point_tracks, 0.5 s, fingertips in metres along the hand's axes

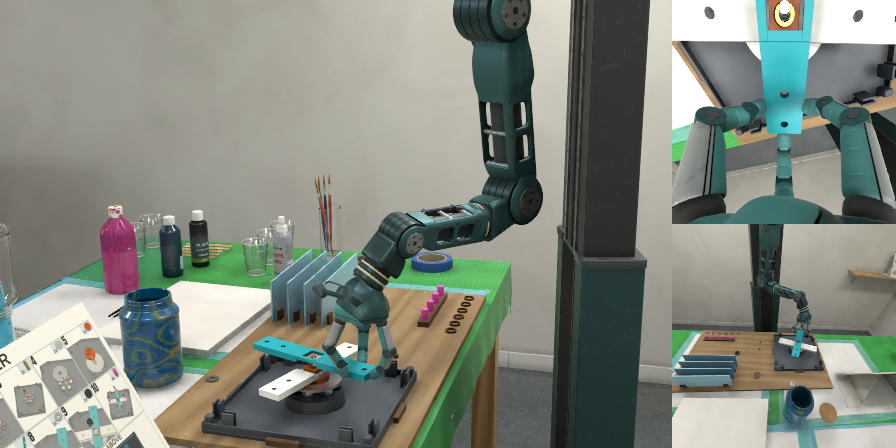R 43 247 1570, -2 96 29, 91 -10 40, 44, tips 0 -31 152, 28 16 151, -24 14 151. Base. Camera 753, -3 -97 -25
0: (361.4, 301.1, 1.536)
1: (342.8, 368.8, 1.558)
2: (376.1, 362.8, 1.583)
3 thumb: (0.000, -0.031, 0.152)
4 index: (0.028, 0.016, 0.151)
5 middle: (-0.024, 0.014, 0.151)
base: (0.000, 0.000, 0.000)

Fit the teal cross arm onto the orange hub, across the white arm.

0: (360.4, 303.3, 1.538)
1: (345.9, 370.4, 1.562)
2: (371.5, 365.9, 1.581)
3 thumb: (0.001, -0.009, 0.142)
4 index: (0.005, -0.007, 0.136)
5 middle: (-0.009, 0.008, 0.145)
